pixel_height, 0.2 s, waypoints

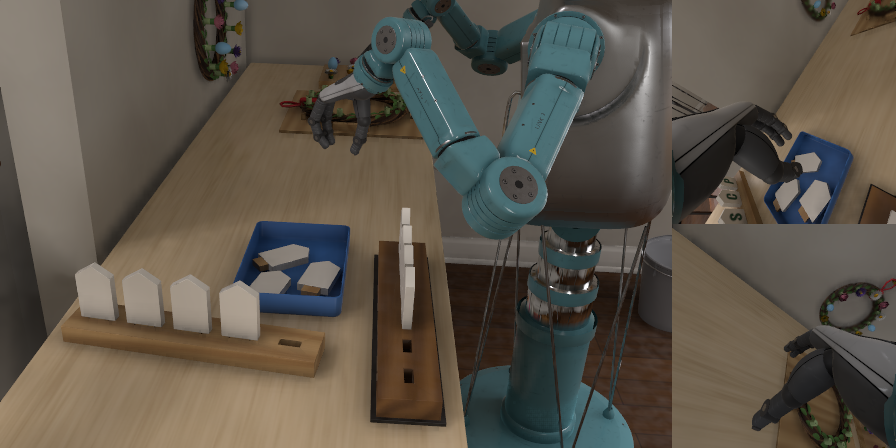R 127 455 1694, 0 100 0, -94 0 33, 96, tips 15 -12 123, 21 106 124, 4 106 125. L 19 423 1154, -1 100 5, 85 4 -53, 38, tips 15 -21 124, 24 -73 125, 6 -73 125. Base. Camera 658, 1 45 89, 100 -2 0

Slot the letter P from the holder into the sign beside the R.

R384078203500500500500 L340142235500500500500t500500500i499500500m499501500 B496586367
